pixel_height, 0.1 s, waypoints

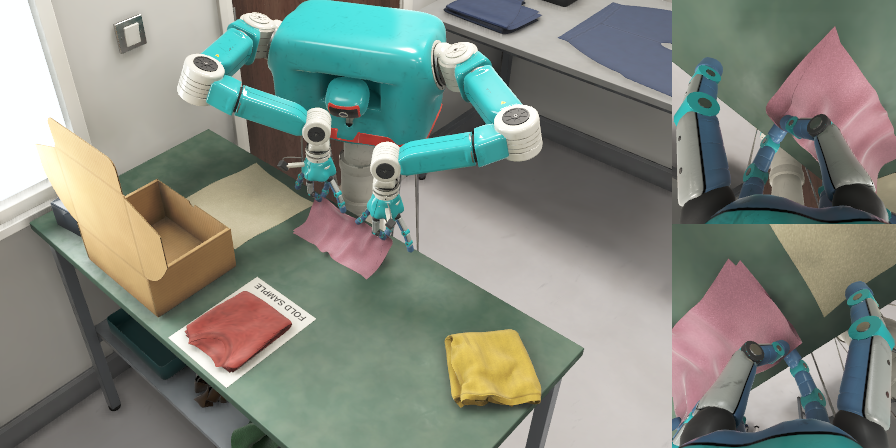R -74 1193 1521, -1 100 0, 65 1 76, 0, tips 0 -2 122, 75 0 122, 0 7 123, -76 0 122. L 83 1194 1371, -1 100 -1, -65 -1 -76, 0, tips 0 4 121, 75 0 122, 0 -4 122, -81 0 120. Base. Camera 1257, -2 64 76, 100 3 0

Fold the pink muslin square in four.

R319187092500499500500t500528474i500500500m500459456r500500500 L385225092499499500500t500473476i500500500m500538458r495500497 B500500500
